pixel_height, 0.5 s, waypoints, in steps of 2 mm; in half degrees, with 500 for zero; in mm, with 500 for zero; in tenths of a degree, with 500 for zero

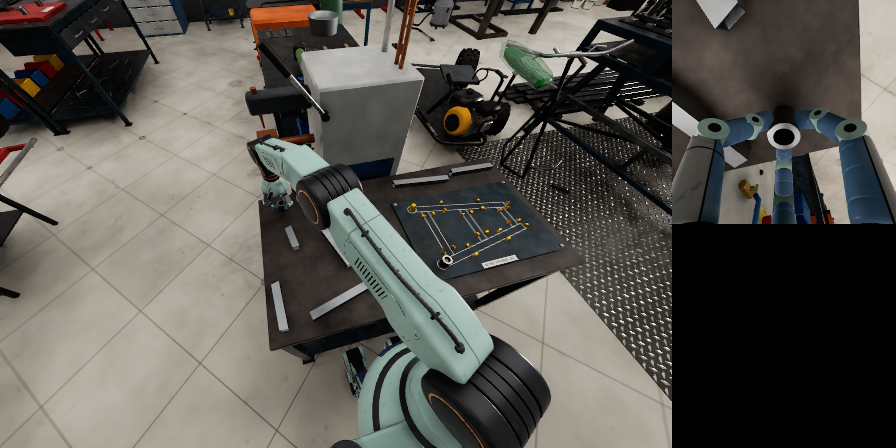R -212 676 549, 0 100 0, -84 0 55, 26, tips 0 -21 146, 18 10 146, -19 11 145. Base. Camera 1510, 0 83 56, 100 0 0

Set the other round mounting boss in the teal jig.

R285194446500502500485t500511496i485492493m514492493
